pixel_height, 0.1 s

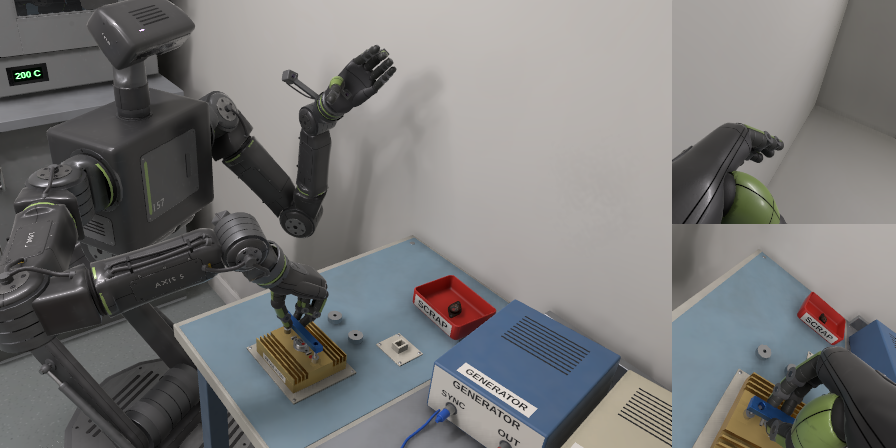R -31 680 805, -2 100 1, 83 1 55, 8, tips 16 34 124, 25 56 126, 6 57 125, -10 43 56, -22 42 51. L 53 364 1108, 3 -33 -94, -67 70 -26, 96, tips 15 12 123, 21 -106 124, 4 -106 125, -13 -107 122, -28 -104 102. Base. Camera 756, 3 52 85, 100 -5 0

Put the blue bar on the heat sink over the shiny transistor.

R295320072500500500492t504522492i497488495m499490495r500500500l500500500 L354075393t500500500i500500500m500500500r500500500 B500500500
